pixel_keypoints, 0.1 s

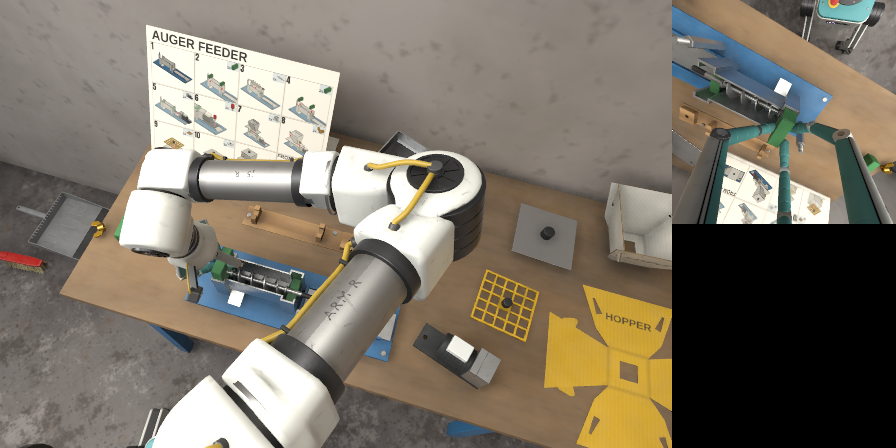R -225 69 878, 3 23 97, -95 -30 10, 22, tips 0 -21 202, 14 8 200, -13 8 200. Base. Camera 933, 4 -46 -89

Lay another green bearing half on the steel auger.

R364535505390554506377546504t500505499i497496499m503496499 B500500500
